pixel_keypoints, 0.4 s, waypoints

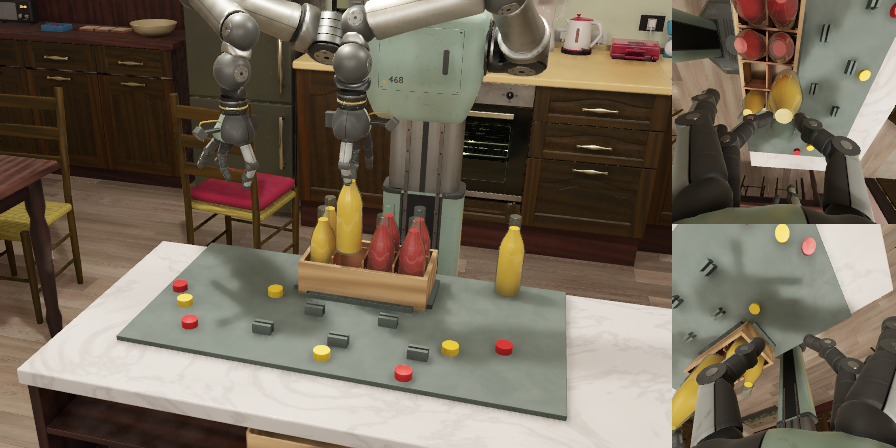R -214 -100 1585, -1 91 41, -70 -30 65, 44, tips 0 -32 145, 23 102 129, 0 31 147, -23 101 131. L 30 -104 1528, -1 90 43, -27 42 -87, 19, tips 0 19 144, 23 -78 146, 0 -18 146, -23 -78 145. Base. Camera 824, 1 -91 -41

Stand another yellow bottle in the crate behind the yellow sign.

R398350500411437498391424501t500500500i500500501r500502498 L515341505513427509515420501t500471485i500500500m500544471r500500500 B500500500
